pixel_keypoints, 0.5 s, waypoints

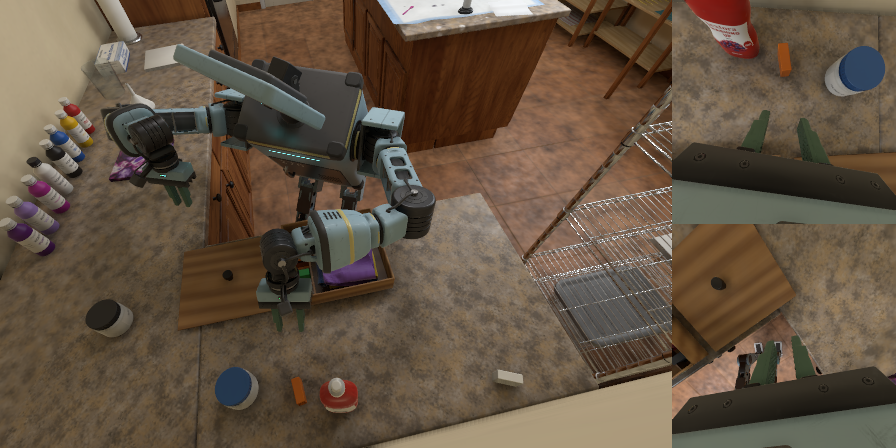R -426 -64 890, 0 69 72, -99 -12 12, 22. L -105 233 740, 4 87 50, -100 1 6, 40. Base. Camera 1763, -5 -57 -82

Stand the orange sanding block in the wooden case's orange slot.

R331411500 L443690461444752450471738467 B500500500
